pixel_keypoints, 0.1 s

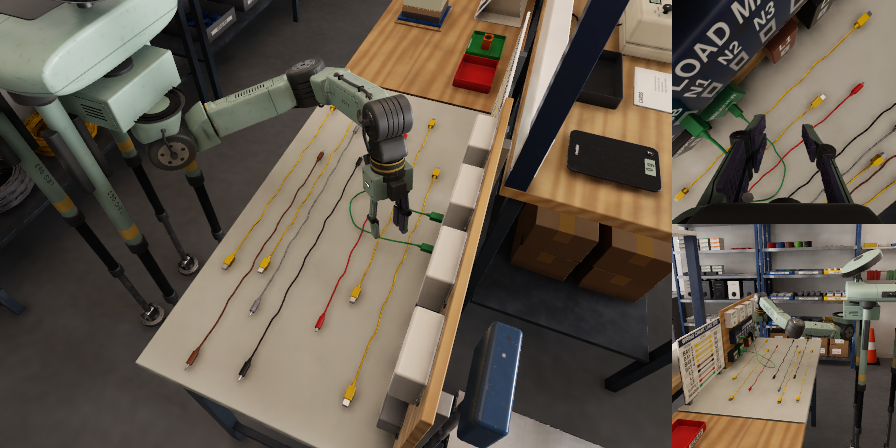R 109 3 867, 9 75 65, -92 31 -24, 46. Base. Camera 1664, 0 -61 -79

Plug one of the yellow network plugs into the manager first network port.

R544449508557513503527522510
